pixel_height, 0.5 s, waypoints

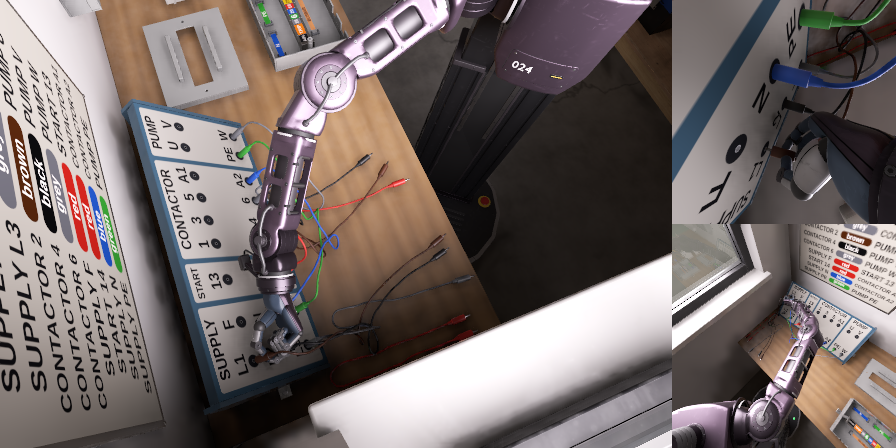R -90 786 43, -46 0 -89, 71 59 -37, 0, tips 11 33 88, 15 52 93, 5 38 53, -9 36 47, -18 35 43. Base. Camera 958, 4 94 34, 100 -4 0

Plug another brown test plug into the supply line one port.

R249360163503503499500t508523483i507470475m500499501r500499500l501499501
